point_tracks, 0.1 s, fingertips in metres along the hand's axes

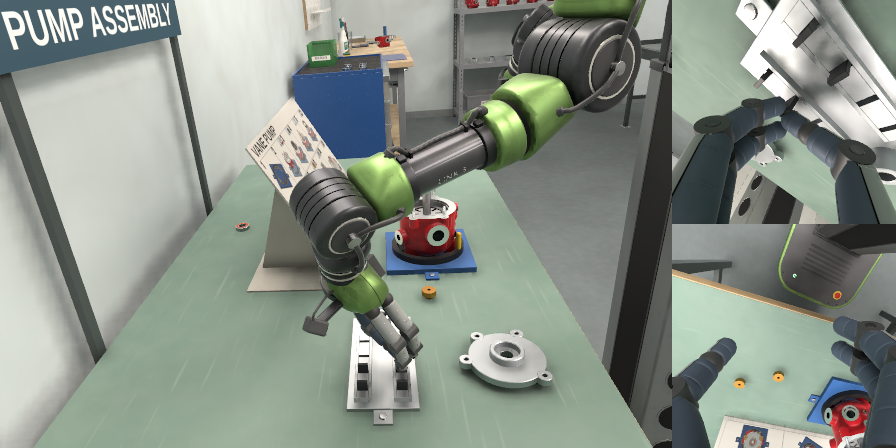R 393 -188 1100, 9 91 41, 31 37 -88, 82, tips 0 -51 145, 12 49 146, -12 49 146. L 85 169 651, 54 80 26, -44 1 90, 0, tips 0 6 144, 12 -7 146, -12 -4 145. Base. Camera 1319, -9 -91 -41
0: (517.1, 81.7, 1.050)
1: (499.7, 132.6, 1.145)
2: (528.6, 142.9, 1.055)
3 thumb: (0.000, -0.051, 0.145)
4 index: (0.012, 0.049, 0.146)
5 middle: (-0.012, 0.049, 0.146)
10: (351.7, 281.4, 0.620)
11: (396.2, 351.0, 0.660)
12: (404.8, 354.4, 0.642)
13 thumb: (0.000, 0.006, 0.144)
14 index: (0.012, -0.007, 0.146)
15 middle: (-0.012, -0.004, 0.145)
base: (0.000, 0.000, 0.000)

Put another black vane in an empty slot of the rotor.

0: (517.1, 81.7, 1.051)
1: (499.6, 132.6, 1.145)
2: (528.7, 142.9, 1.055)
3 thumb: (0.000, -0.050, 0.145)
10: (351.6, 275.9, 0.617)
11: (396.4, 346.1, 0.656)
12: (405.1, 349.5, 0.639)
13 thumb: (0.000, 0.004, 0.143)
14 index: (0.012, -0.002, 0.145)
